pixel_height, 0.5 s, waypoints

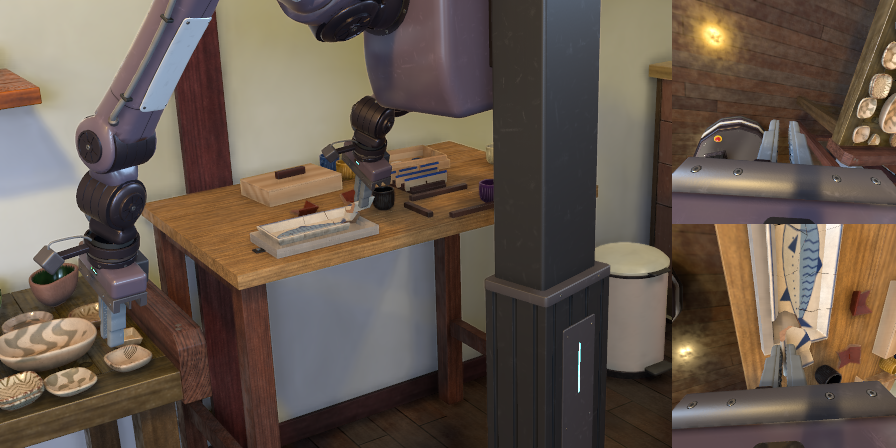R 17 572 1860, -14 91 40, -50 -41 76, 6. L -333 522 1156, -17 97 19, -56 -26 78, 11. Base. Camera 653, -2 32 95, 100 6 0

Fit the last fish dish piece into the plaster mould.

R359207065499501500495 L112331132500500500500 B500500500
